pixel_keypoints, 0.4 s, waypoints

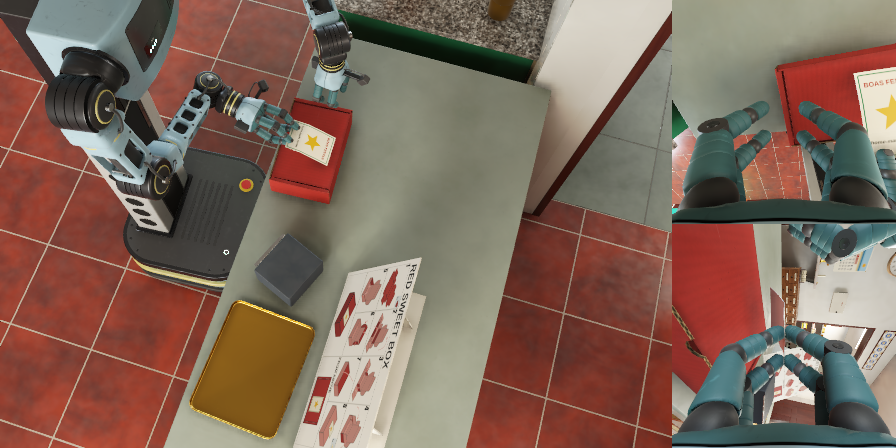R -108 -214 1730, 89 46 5, 20 -30 -93, 0, tips 18 -6 131, 19 8 131, -19 6 131, -19 -7 131. L -9 -317 1766, 0 34 94, -41 86 -31, 30, tips 19 23 131, 19 -23 131, -19 -23 131, -19 23 131. Base. Camera 1685, 0 -35 -94

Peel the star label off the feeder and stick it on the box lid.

R409333504453370504454364504t500502499i500497499m500496498r500504498 L493278496490328497497306496t500500500i500500499m500500500r500500500 B500500500
